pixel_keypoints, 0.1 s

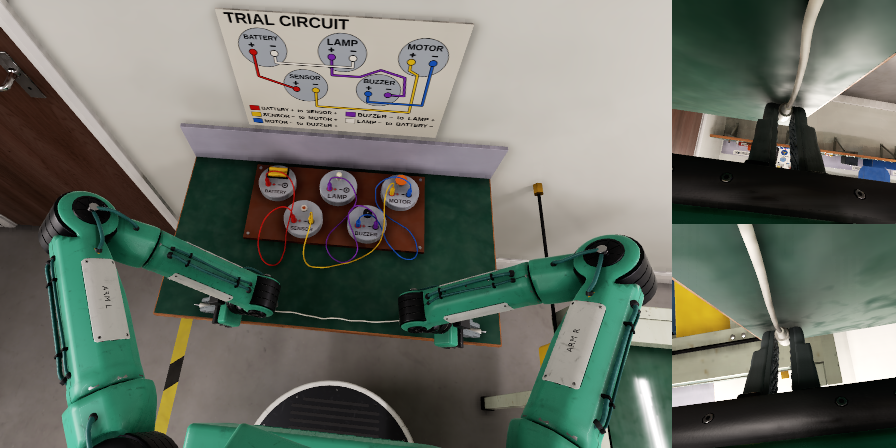R 330 255 1017, 77 33 54, 9 -91 41, 11. L -319 200 1046, -76 21 62, -9 90 -42, 11. Camera 1047, -1 -42 -91

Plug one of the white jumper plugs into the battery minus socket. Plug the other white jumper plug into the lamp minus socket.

R604640501636662504635649500 L401612501371625503372613498
